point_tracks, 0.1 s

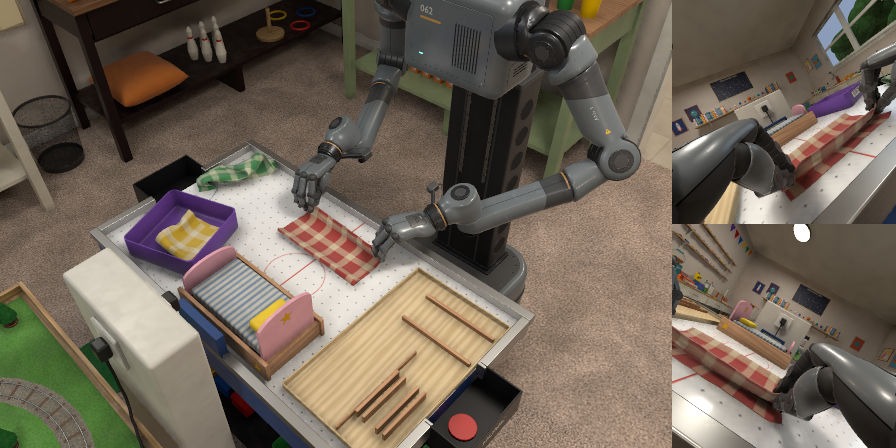R -66 -44 1553, -20 96 18, -57 4 -82, 0, tips 16 38 124, 24 50 125, 6 47 124, -13 48 121. L 98 57 1434, -54 66 53, 75 10 65, 0, tips 15 -39 124, 24 -49 124, 6 -49 125, -13 -48 121. Base. Camera 1070, -4 -72 -69
0: (318.3, 158.5, 1.531)
1: (311.3, 205.3, 1.561)
2: (306.5, 205.4, 1.545)
3: (0.016, 0.038, 0.124)
4: (0.024, 0.050, 0.125)
5: (0.006, 0.047, 0.124)
6: (-0.013, 0.048, 0.121)
10: (408.3, 213.0, 1.370)
11: (380.1, 247.7, 1.440)
12: (374.0, 247.1, 1.427)
13: (0.015, -0.039, 0.124)
14: (0.024, -0.049, 0.124)
15: (0.006, -0.049, 0.125)
16: (-0.013, -0.048, 0.121)
base: (0.000, 0.000, 0.000)

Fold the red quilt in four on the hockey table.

0: (317.7, 158.3, 1.529)
1: (310.8, 205.2, 1.559)
2: (306.0, 205.3, 1.543)
3: (0.020, 0.066, 0.113)
4: (0.023, 0.035, 0.118)
5: (0.006, 0.040, 0.121)
10: (407.8, 212.9, 1.369)
11: (379.6, 247.6, 1.438)
12: (373.5, 247.0, 1.425)
13: (0.020, -0.065, 0.113)
14: (0.023, -0.034, 0.118)
15: (0.006, -0.041, 0.121)
base: (0.000, 0.000, -0.001)
